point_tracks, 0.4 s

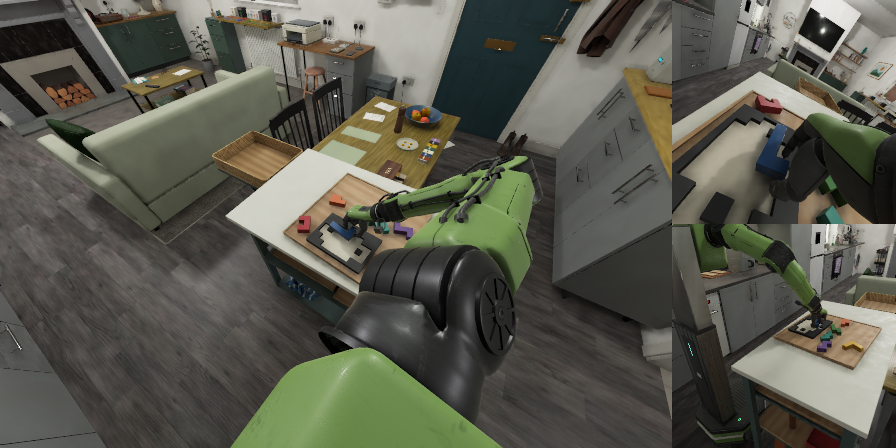R 61 23 840, -16 63 76, -77 -57 30, 25, tips 15 19 124, 15 74 126, 6 44 75, -10 40 66. Base. Head -53 52. Camera 723, 0 -62 -79
0: (359.2, 207.5, 0.748)
1: (356.1, 232.7, 0.833)
2: (346.7, 225.8, 0.847)
3: (0.015, 0.019, 0.124)
4: (0.015, 0.074, 0.126)
5: (0.006, 0.044, 0.075)
6: (-0.010, 0.040, 0.066)
base: (0.000, 0.000, 0.000)
head: (-0.930, 0.902)

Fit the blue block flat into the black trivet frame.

0: (359.3, 207.6, 0.747)
1: (355.7, 232.4, 0.833)
2: (347.3, 226.3, 0.845)
3: (0.015, 0.026, 0.124)
4: (0.015, 0.067, 0.126)
